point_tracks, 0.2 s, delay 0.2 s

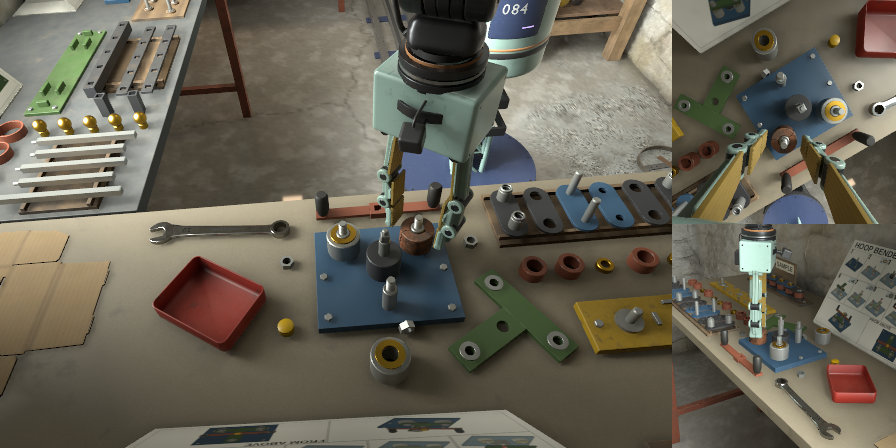R 120 -6 646, 5 65 76, -81 -42 41, 66. Camera 562, -5 -65 -76
0: (427.0, 155.3, 0.555)
1: (445.2, 231.6, 0.629)
2: (391.9, 206.9, 0.664)

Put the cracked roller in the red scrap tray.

0: (425.4, 165.4, 0.568)
1: (443.3, 239.1, 0.641)
2: (391.2, 214.5, 0.676)
